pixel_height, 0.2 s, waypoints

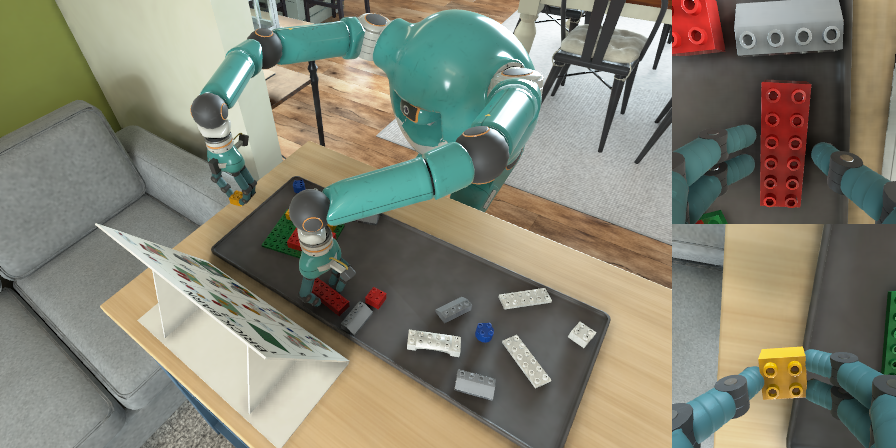R -302 702 786, 0 100 0, 90 0 -44, 25, tips 0 -22 145, 12 20 146, -12 21 145. L -82 743 517, 1 100 -1, -70 0 -72, 40, tips 0 29 146, 12 -28 147, -12 -28 146. Base. Camera 775, -6 72 69, 100 8 0

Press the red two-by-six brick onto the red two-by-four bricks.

R236194073500500500485t500530486i500474488m500475489 L325292029500500500492t500495500i500505500m500504500 B500500500
